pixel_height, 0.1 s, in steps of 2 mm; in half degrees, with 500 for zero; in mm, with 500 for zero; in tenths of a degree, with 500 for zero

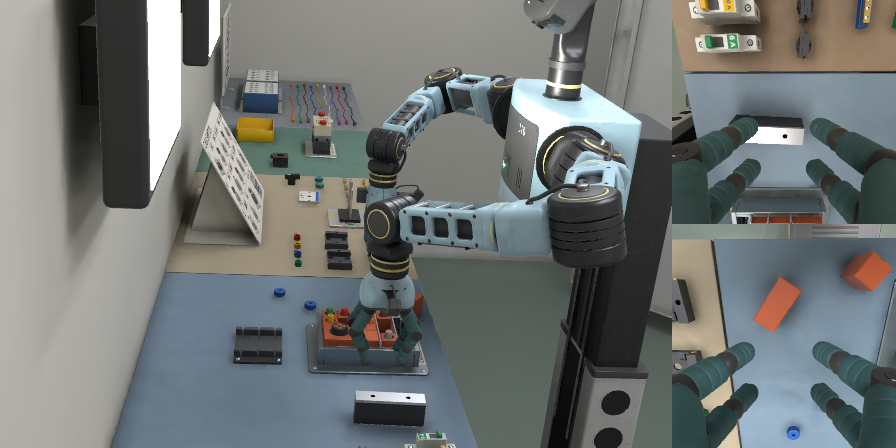R 135 711 1750, 0 100 0, 6 0 -100, 42, tips 19 -29 131, 19 29 131, -19 29 131, -19 -29 131. L 115 672 1204, 0 100 -1, -100 0 -5, 38, tips 19 27 131, 19 -27 132, -19 -27 131, -19 26 131. Base. Camera 1722, 2 36 93, 100 -6 0

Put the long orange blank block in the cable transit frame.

R377241505500493500500t500500500m500500500r500500500 L382348525500500500499t500500500i500500500m500500500r500500500 B500500500
